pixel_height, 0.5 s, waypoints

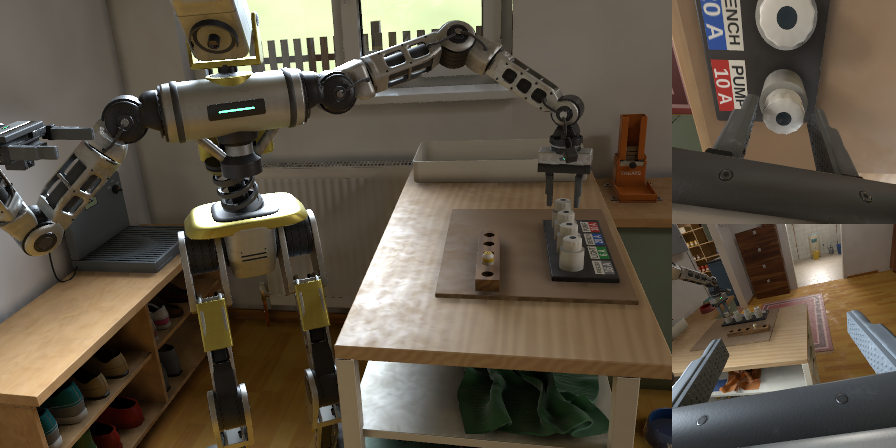R -460 211 1018, 99 7 -11, -11 1 -99, 110. L 477 515 1365, 0 100 0, -91 0 43, 47. Base. Camera 599, -3 36 93, 100 9 0

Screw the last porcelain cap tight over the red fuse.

R068142388 L562200084500364500500 B500500500
